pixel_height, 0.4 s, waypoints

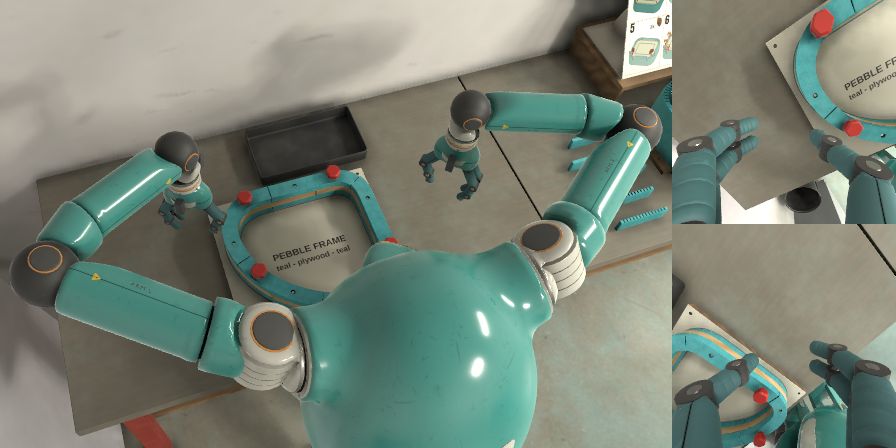R 277 1146 788, 0 100 0, 90 0 -44, 55, tips 0 -37 145, 12 36 147, -12 36 147. L -232 1145 679, 0 100 1, 97 0 -24, 56, tips 0 37 145, 12 -36 146, -12 -36 146. Base. Camera 1325, 3 86 51, 100 -4 0

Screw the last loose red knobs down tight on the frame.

R463169185500500500501t500500500i500501500m500501500 L178239186499500500501t500500500i500500500m500500500 B500500500
